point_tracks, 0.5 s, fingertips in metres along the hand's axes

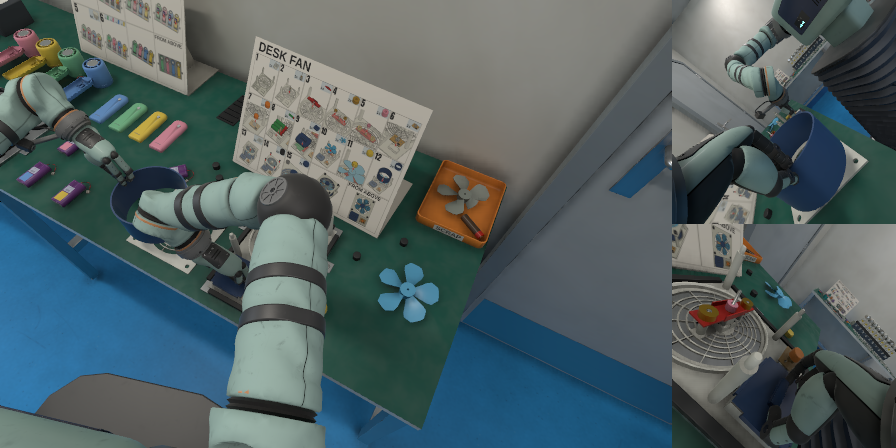R -202 107 760, -4 52 85, 88 42 -22, 20, tips 14 17 91, 14 60 91, 6 38 52. L -441 -91 783, 21 64 74, -86 -24 45, 0, tips 13 -33 104, 18 -41 105, 4 -43 105. Base. Camera 738, 4 -54 -84
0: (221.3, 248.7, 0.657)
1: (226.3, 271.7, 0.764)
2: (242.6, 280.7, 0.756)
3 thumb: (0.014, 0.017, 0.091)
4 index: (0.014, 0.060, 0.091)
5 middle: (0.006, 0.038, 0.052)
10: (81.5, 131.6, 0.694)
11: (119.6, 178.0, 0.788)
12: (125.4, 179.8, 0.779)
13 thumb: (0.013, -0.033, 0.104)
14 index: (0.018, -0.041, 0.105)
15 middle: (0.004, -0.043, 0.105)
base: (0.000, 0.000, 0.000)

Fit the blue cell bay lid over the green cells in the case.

0: (220.7, 248.3, 0.658)
1: (228.7, 272.9, 0.764)
2: (238.7, 278.5, 0.758)
3 thumb: (0.016, 0.034, 0.084)
4 index: (0.017, 0.043, 0.084)
5 middle: (0.006, 0.038, 0.053)
10: (81.5, 131.4, 0.694)
11: (119.6, 177.8, 0.788)
12: (125.5, 179.6, 0.779)
13 thumb: (0.019, -0.070, 0.080)
14 index: (0.014, -0.009, 0.080)
15 middle: (0.005, -0.026, 0.092)
